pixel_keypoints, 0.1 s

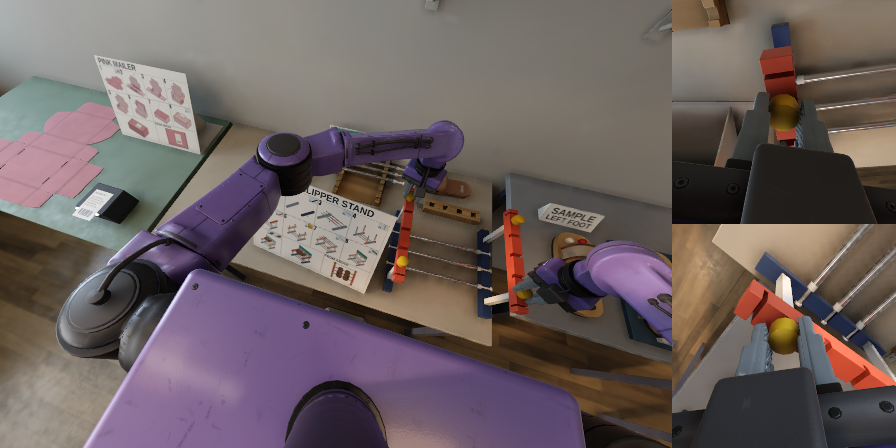R 463 167 544, 0 45 89, -54 -75 38, 26. L 229 -85 671, 0 45 89, 82 51 -26, 26. Base. Head 17 63. Camera 750, 0 -45 -89

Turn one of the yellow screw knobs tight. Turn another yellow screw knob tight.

R735584501691612501685589500 L589416501578464497572449503 B500500500 E499500
